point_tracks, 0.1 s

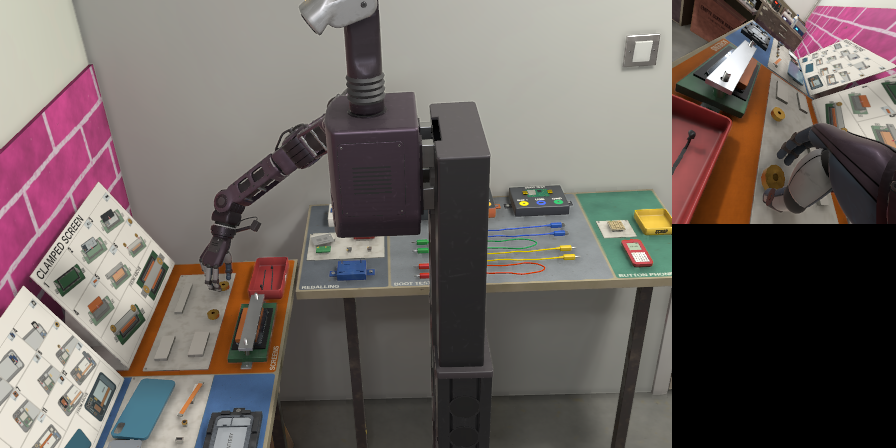R -290 147 1843, 8 86 51, -46 48 -74, 37, tips 13 14 105, 20 64 105, 5 64 105, -8 34 55, -18 33 50. Base. Camera 1072, -8 -86 -51
0: (213.9, 241.1, 1.782)
1: (228.0, 274.7, 1.865)
2: (215.0, 286.9, 1.822)
3: (0.013, 0.014, 0.105)
4: (0.020, 0.064, 0.105)
5: (0.005, 0.064, 0.105)
6: (-0.008, 0.034, 0.055)
7: (-0.018, 0.033, 0.050)
base: (0.000, 0.000, 0.000)

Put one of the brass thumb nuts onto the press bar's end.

0: (214.6, 243.6, 1.787)
1: (228.6, 276.9, 1.869)
2: (215.7, 289.1, 1.827)
3: (0.013, 0.015, 0.105)
5: (0.006, 0.064, 0.105)
